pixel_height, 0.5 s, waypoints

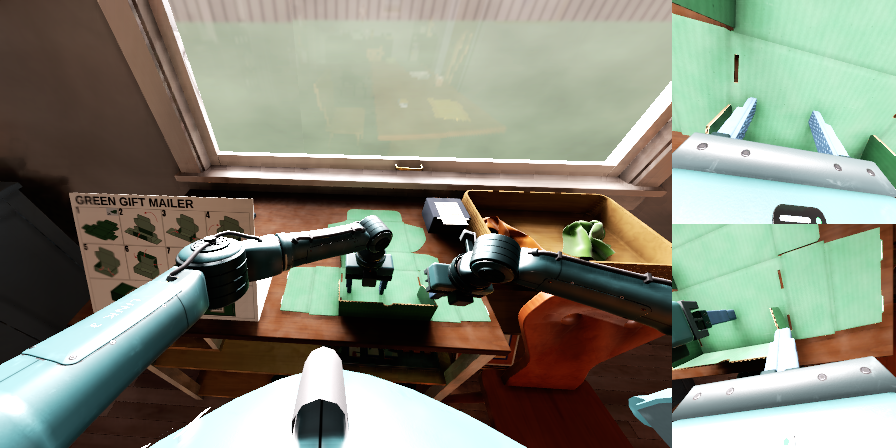R 231 490 301, -9 95 28, 99 11 -5, 0. L 80 558 358, 0 100 1, 100 0 -6, 74. Base. Camera 573, 0 67 74, 100 0 0

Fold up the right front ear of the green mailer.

R435289091498500499501 L364291001500500499501 B500500500
